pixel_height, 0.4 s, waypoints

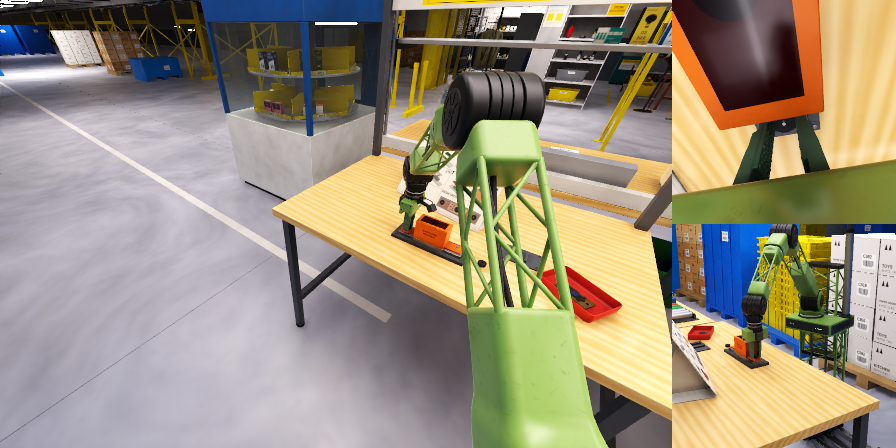R 274 634 866, 0 100 0, -59 0 -81, 26. Base. Camera 666, 0 58 82, 100 0 0

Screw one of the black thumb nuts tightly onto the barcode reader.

R407227033499502500513 B500500500
